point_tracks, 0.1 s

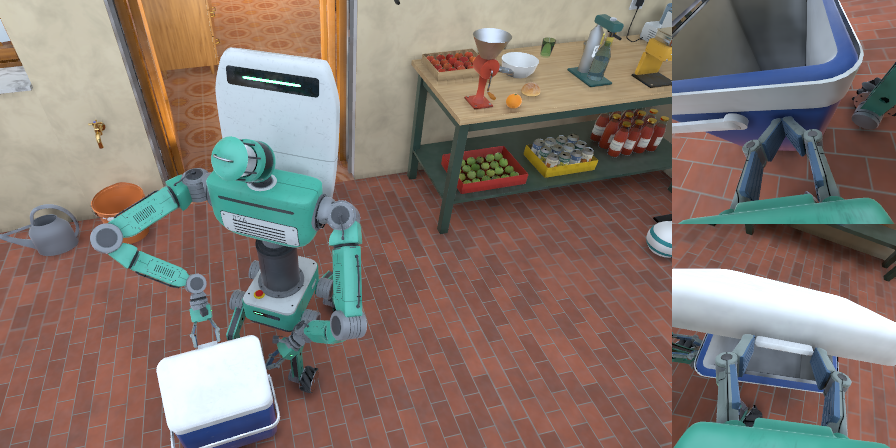R -472 431 1758, 21 98 -2, -96 20 -22, 68. L -272 574 1942, -72 68 11, -47 -60 65, 0. Base. Camera 1969, -1 -73 -68
0: (199.5, 308.6, 1.760)
1: (218.2, 337.7, 1.767)
2: (193.8, 343.8, 1.748)
10: (288.7, 345.6, 1.929)
11: (266.7, 363.1, 1.949)
12: (268.5, 367.0, 1.936)
base: (0.000, 0.000, 0.000)

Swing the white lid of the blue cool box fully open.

0: (198.8, 311.3, 1.703)
1: (217.3, 341.2, 1.716)
2: (195.0, 347.0, 1.699)
10: (287.8, 345.9, 1.928)
11: (265.8, 363.4, 1.948)
12: (267.7, 367.3, 1.935)
